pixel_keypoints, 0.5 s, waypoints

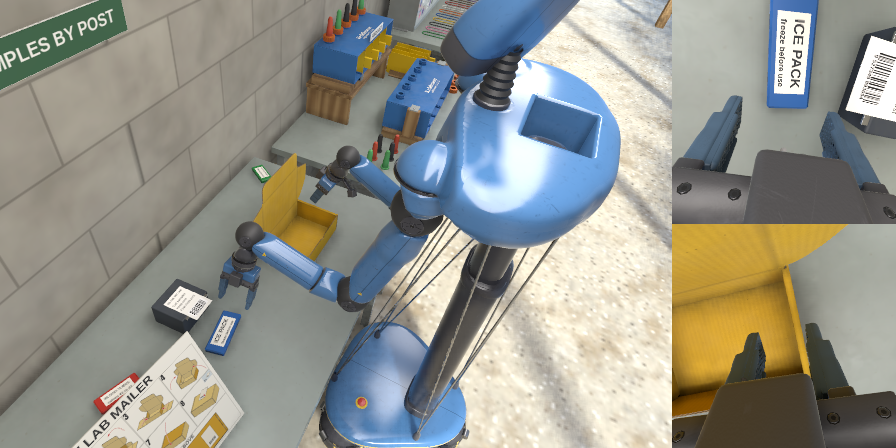R -64 -103 1604, -46 48 75, 46 -59 66, 40. L -291 216 1318, -28 83 48, -93 -36 10, 74. Base. Camera 1207, 9 -71 -70

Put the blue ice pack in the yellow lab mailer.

R496427500 L390598494375636502405649503 B500500500
